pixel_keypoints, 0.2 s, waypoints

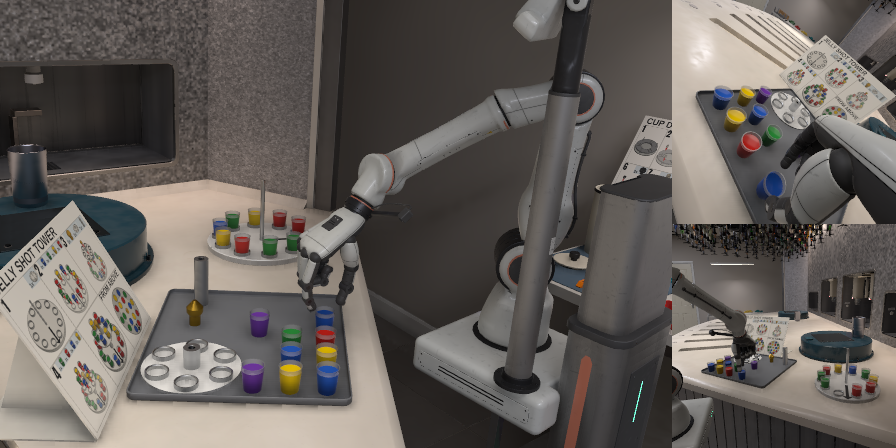R -20 160 1488, -6 94 32, -85 12 -51, 29, tips 21 31 176, 21 102 178, 9 61 105, -14 58 94, -30 55 84. Camera 719, 6 -94 -33

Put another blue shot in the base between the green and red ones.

R492544503497619502480625504t500501500i500499500m500500500r500500500l500501499
